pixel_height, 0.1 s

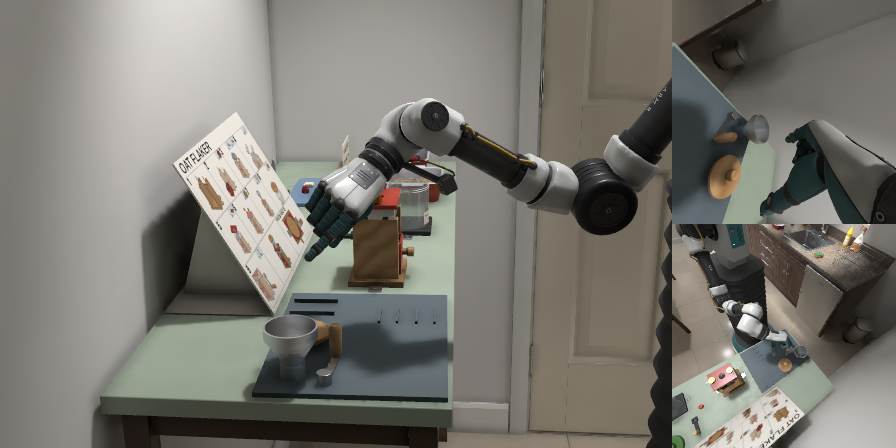R -34 443 1217, -57 82 5, -31 -16 -94, 64, tips 15 -8 124, 15 99 126, 6 43 74, -10 40 66, -21 39 59. Base. Camera 609, -1 32 95, 100 4 0

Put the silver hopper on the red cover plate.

R315257161507481507501t500501500i500501500m500500500l500500500 B500500500
